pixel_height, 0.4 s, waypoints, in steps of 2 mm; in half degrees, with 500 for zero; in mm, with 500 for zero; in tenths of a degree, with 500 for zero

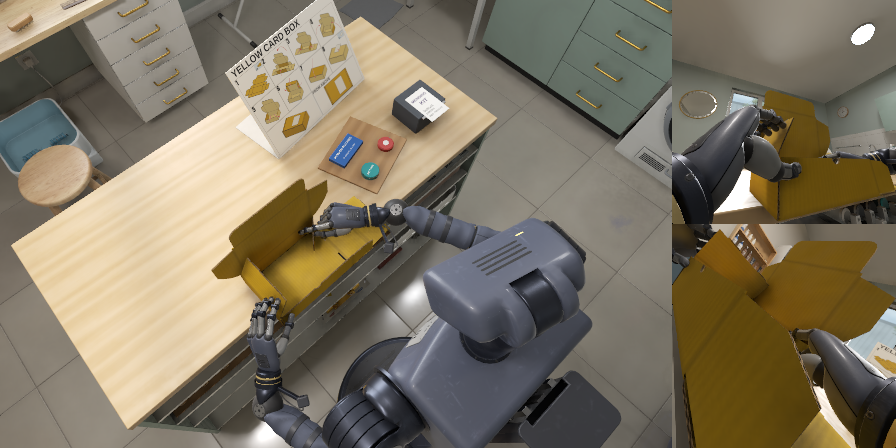R -61 1152 531, -71 70 -7, -70 -71 -6, 0, tips 33 77 96, 29 114 120, 6 40 64, -10 37 58, -22 37 54. L -140 1074 288, 32 10 94, 38 90 -22, 65, tips 17 -13 125, 21 -91 126, 4 -94 126, -12 -92 122, -28 -94 108. Base. Camera 2025, -1 90 44, 100 1 0

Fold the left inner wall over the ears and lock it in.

R318235430501500497500t500500501i498482506m500500500r500500500l500500500 L285308471470506514487t498495499i499509499m500507500r500510500l500510502 B500500500
